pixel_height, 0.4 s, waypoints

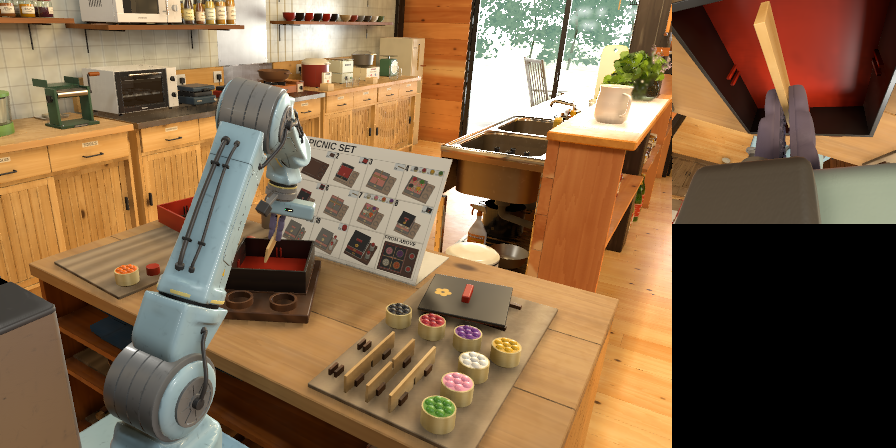R -129 451 1112, -17 98 -3, 98 17 -7, 4. Base. Camera 563, 1 36 93, 100 -2 0

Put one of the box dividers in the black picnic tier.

R273235108500500500496
